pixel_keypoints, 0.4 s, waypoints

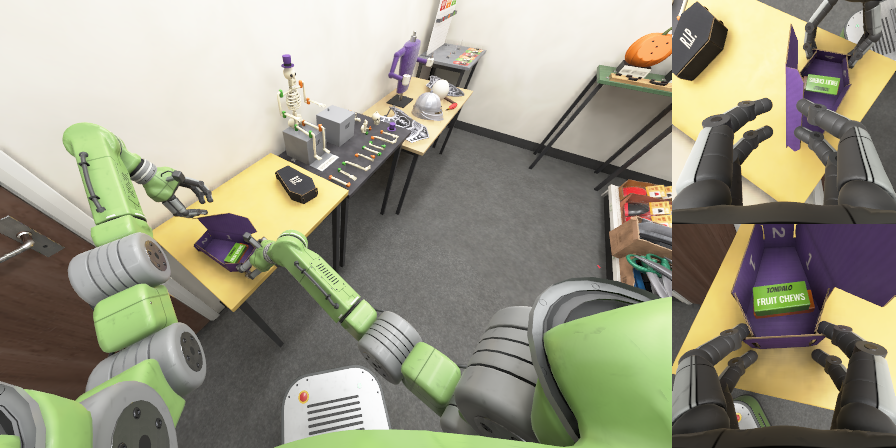R -277 116 745, -65 22 73, 40 -72 57, 74, tips 18 -46 147, 18 45 147, -18 42 147, -18 -42 147. L -405 -55 677, 41 44 80, -13 89 -43, 26, tips 19 21 146, 18 -21 146, -18 -21 146, -18 21 146. Base. Camera 1509, 0 -62 -79

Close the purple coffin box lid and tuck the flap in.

R432544501408566505424536497t500502500i500497500m500500500r500500500 L333428536365478513373462521t500500499i500500499m500500500r500500499 B500500500
